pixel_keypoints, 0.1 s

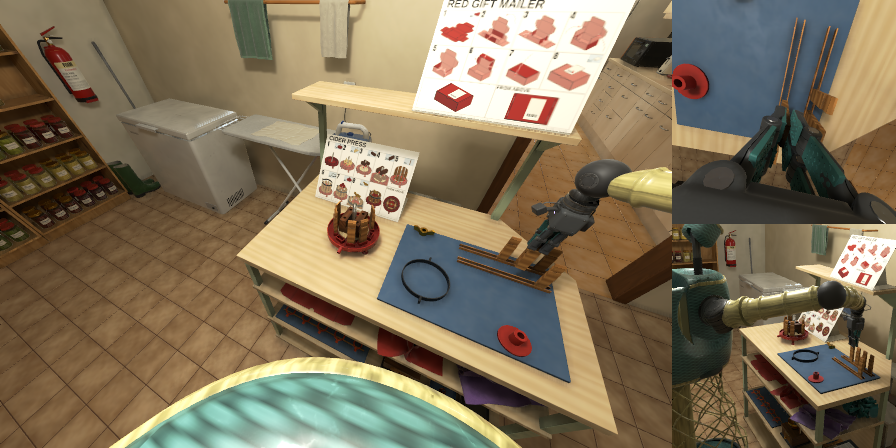R 608 63 693, 0 72 69, 52 -59 62, 7. Base. Camera 711, 0 -72 -69

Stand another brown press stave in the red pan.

R714468497688517501688512492 B500500500
